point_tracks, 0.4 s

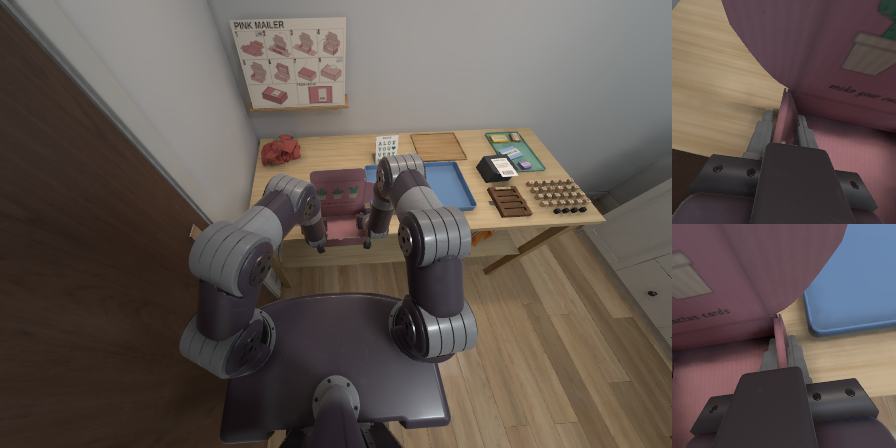R 119 -33 947, -6 -22 97, 100 -7 5, 13. L -96 -18 927, -14 -23 96, 99 -11 12, 32. Base. Camera 1622, 0 -52 -85
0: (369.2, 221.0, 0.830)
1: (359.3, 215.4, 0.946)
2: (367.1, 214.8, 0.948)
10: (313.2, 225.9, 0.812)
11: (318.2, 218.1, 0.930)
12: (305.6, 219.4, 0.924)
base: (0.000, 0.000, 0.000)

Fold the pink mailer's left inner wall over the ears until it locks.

0: (369.2, 222.4, 0.835)
1: (360.3, 216.0, 0.951)
2: (365.9, 215.6, 0.952)
10: (312.1, 225.7, 0.811)
11: (313.9, 218.5, 0.928)
12: (309.0, 219.0, 0.926)
